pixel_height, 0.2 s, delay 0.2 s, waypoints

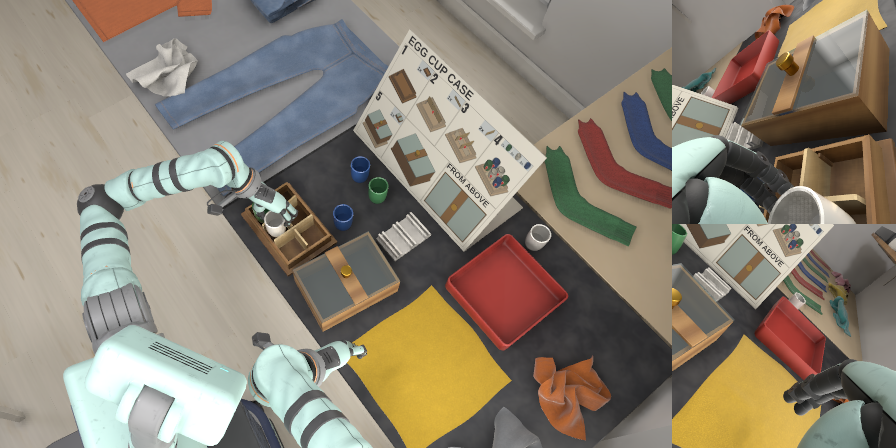R -9 1030 219, 0 100 0, 89 0 46, 81, tips 13 -10 103, 18 89 104, 3 90 105. L -138 1137 560, 0 100 0, -98 0 21, 38, tips 13 -12 104, 18 -64 105, 3 -62 105. Base. Camera 1228, 0 90 43, 100 0 0

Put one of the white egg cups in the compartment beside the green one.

R332362198500500500500 L275220080500500500486t501485498i500509498m500506498
